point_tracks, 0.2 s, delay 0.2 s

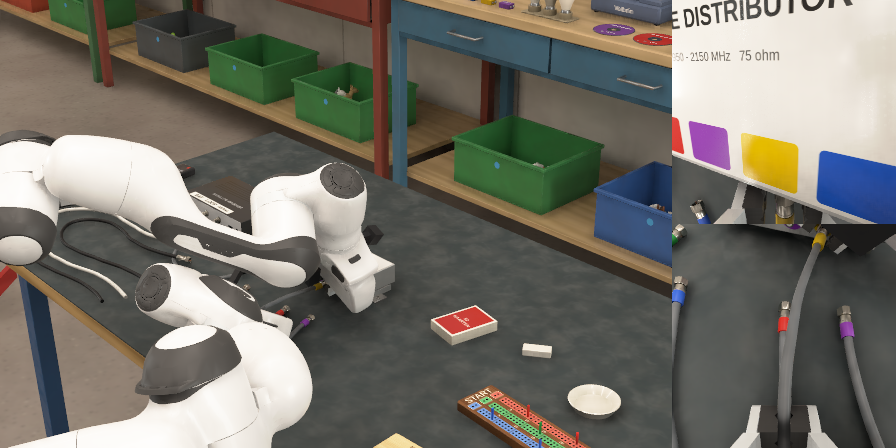R -138 156 1824, 43 23 87, 85 21 -48, 6. L -18 98 1931, -10 58 81, 60 68 -42, 20. Camera 968, -3 -90 -44
0: (211.6, 306.1, 1.720)
1: (243.8, 316.6, 1.831)
2: (257.0, 320.6, 1.818)
10: (331.0, 240.0, 1.834)
11: (331.4, 288.1, 1.922)
12: (317.5, 271.7, 1.939)

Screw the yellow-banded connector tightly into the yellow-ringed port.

0: (211.8, 306.1, 1.721)
1: (244.7, 316.6, 1.831)
2: (256.6, 320.2, 1.820)
10: (319.9, 229.1, 1.851)
11: (331.5, 285.9, 1.920)
12: (316.9, 273.7, 1.944)
